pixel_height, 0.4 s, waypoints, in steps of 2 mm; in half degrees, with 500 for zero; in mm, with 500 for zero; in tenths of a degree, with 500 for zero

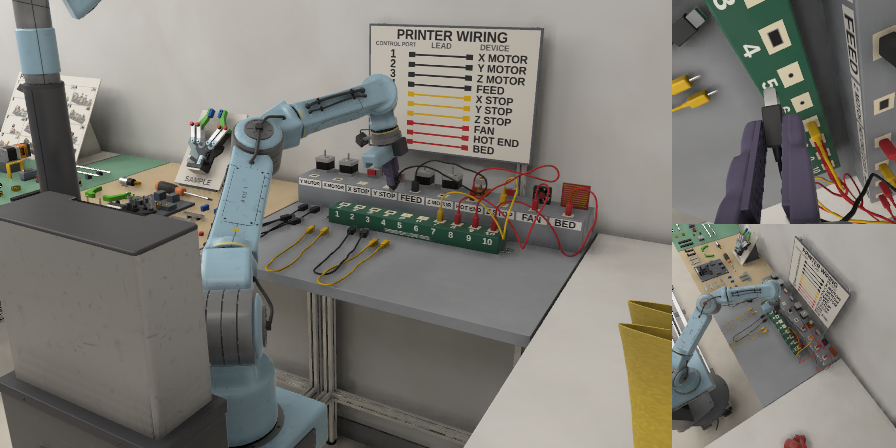R 130 435 1497, 21 98 5, 62 -18 77, 12. Base. Camera 1419, 0 34 94, 100 1 0

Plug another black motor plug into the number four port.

R388179484454491465494 B500500500
